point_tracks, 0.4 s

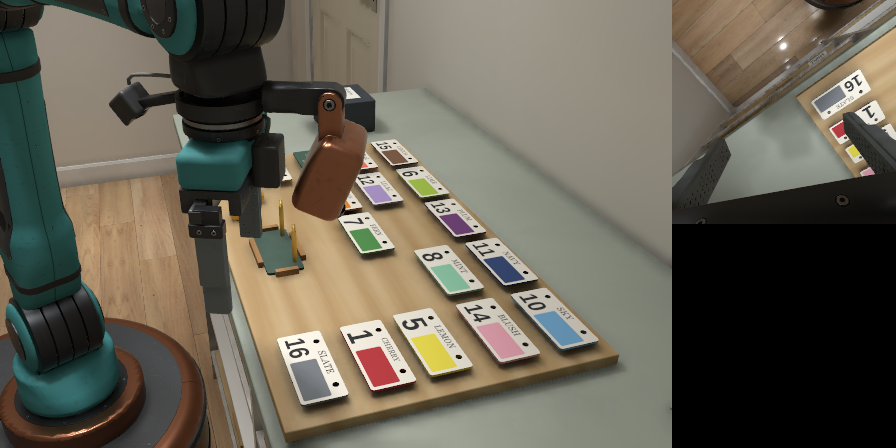R -87 30 596, 0 87 49, 11 -49 87, 110. Camera 565, 0 -87 -49
0: (223.5, 128.4, 0.537)
1: (215.7, 301.1, 0.540)
2: (250.7, 221.2, 0.652)

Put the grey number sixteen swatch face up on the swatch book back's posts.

0: (228.3, 133.9, 0.544)
1: (218.3, 297.0, 0.556)
2: (256.7, 229.9, 0.651)
